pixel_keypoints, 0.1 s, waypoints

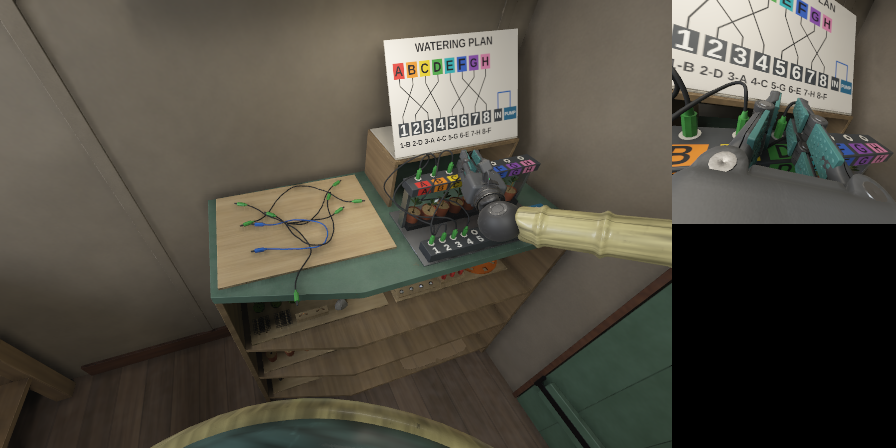R 356 -168 808, 2 -70 71, 100 2 -2, 19. Base. Camera 1518, 0 -72 -70

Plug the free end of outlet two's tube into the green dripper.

R645447501621405501639406501 B500500500
